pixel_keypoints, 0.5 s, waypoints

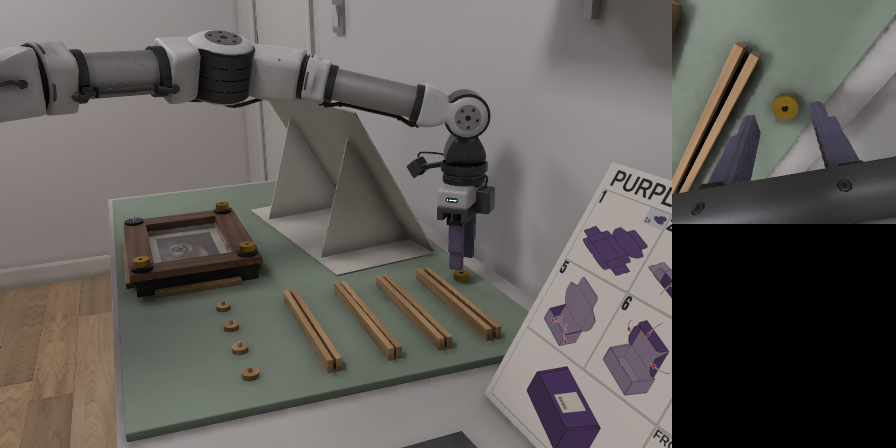R 198 50 1086, 3 95 32, 46 -30 84, 46. Base. Camera 456, -4 -95 -32

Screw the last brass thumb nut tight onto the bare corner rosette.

R626461509617580509630558508 B500500500
